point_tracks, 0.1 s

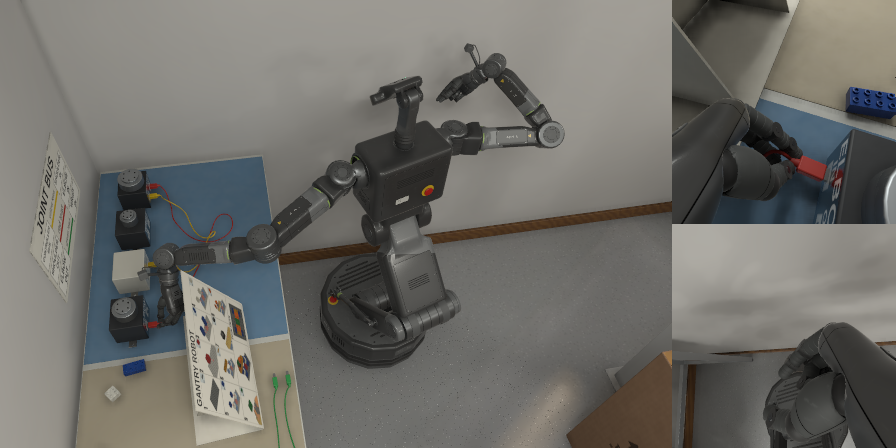R 383 -459 2049, -75 64 17, -3 -29 96, 18, tips 15 24 125, 15 70 125, 7 44 74, -10 41 66, -21 39 59. L -555 310 1777, -53 71 46, -71 -67 23, 0, tips 14 -47 122, 27 -55 126, 4 -48 122, -10 -43 56, -22 -42 51. Base. Camera 1652, 3 -61 -79
0: (465.6, 75.1, 2.029)
1: (440.9, 98.0, 2.031)
2: (438.7, 97.2, 2.067)
3: (0.015, 0.024, 0.125)
4: (0.015, 0.070, 0.125)
5: (0.007, 0.044, 0.074)
6: (-0.010, 0.041, 0.066)
7: (-0.021, 0.039, 0.059)
10: (174.9, 295.9, 1.721)
11: (158.0, 318.5, 1.779)
12: (162.0, 322.9, 1.775)
13: (0.014, -0.047, 0.122)
14: (0.027, -0.055, 0.126)
15: (0.004, -0.048, 0.122)
16: (-0.010, -0.043, 0.056)
17: (-0.022, -0.042, 0.051)
base: (0.000, 0.000, 0.000)

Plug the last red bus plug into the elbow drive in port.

0: (465.5, 75.0, 2.029)
1: (440.8, 97.9, 2.031)
2: (438.6, 97.1, 2.068)
10: (172.3, 295.0, 1.723)
11: (155.1, 317.0, 1.781)
12: (159.1, 321.6, 1.776)
13: (0.020, -0.075, 0.105)
14: (0.018, -0.033, 0.116)
15: (0.005, -0.038, 0.116)
17: (-0.021, -0.041, 0.052)
